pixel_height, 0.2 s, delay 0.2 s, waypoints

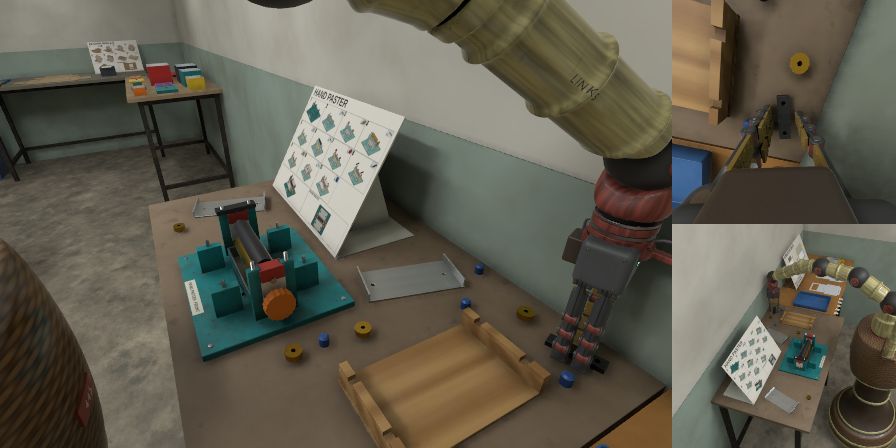R 324 412 379, 1 100 0, 72 0 69, 36. Base. Camera 433, -2 49 87, 100 3 0

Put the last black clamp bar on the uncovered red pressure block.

R577343021500501500473 B500500500
